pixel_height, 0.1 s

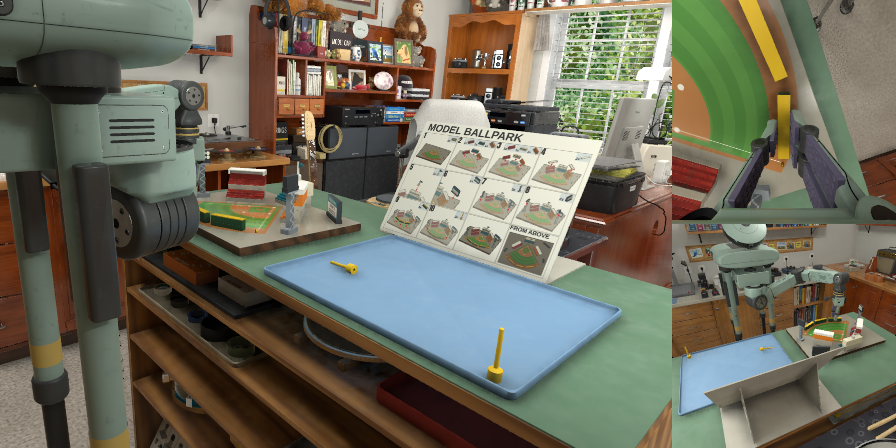R -354 295 1218, 0 100 0, -95 0 -31, 14. Base. Camera 349, 1 27 96, 100 -5 0

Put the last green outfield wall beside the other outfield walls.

R187196054500500500510 B500500500
